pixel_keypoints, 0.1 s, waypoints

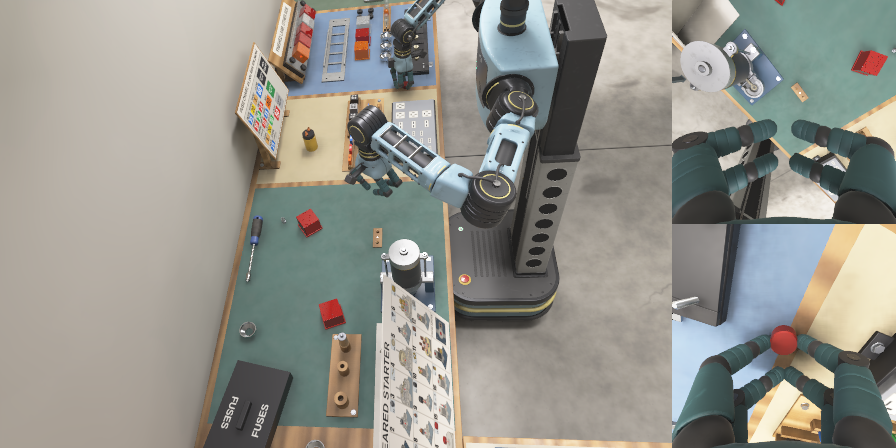R 243 -520 1988, 7 60 80, 29 75 -59, 22, tips 19 -19 130, 19 19 131, -19 6 126, -19 -6 126. L 104 -89 1349, 16 58 80, -72 -48 50, 11, tips 19 14 109, 19 -14 109, -19 -13 109, -19 13 109. Base. Camera 2124, -16 -58 -80

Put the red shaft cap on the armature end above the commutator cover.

R563228470561268469564275474t500515494i500476490m500491496r500509496 L535399500534442501546452499i500500500m500501499r500500500 B500500500
